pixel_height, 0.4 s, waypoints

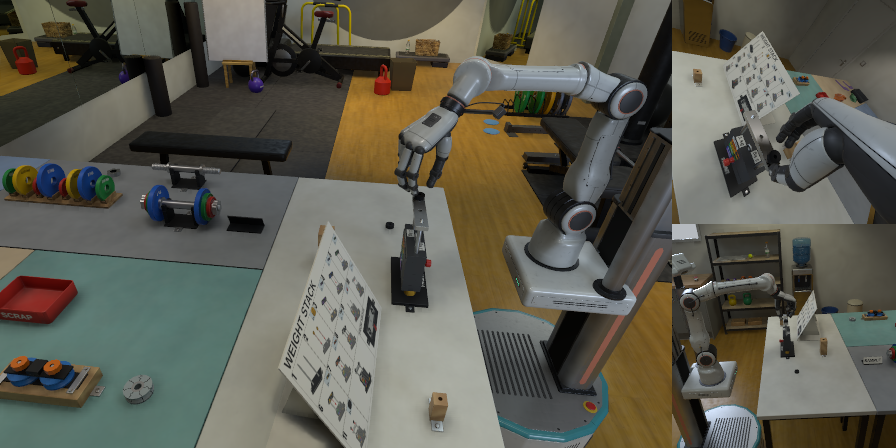R 239 512 958, -2 100 -1, -85 -2 -52, 43, tips 22 34 177, 33 99 178, 9 99 178, -14 57 93, -31 56 84. Base. Camera 807, 1 56 83, 100 -3 0

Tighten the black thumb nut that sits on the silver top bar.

R419191270500500500501t500500500i500500500r500500500l500500500 B500500500
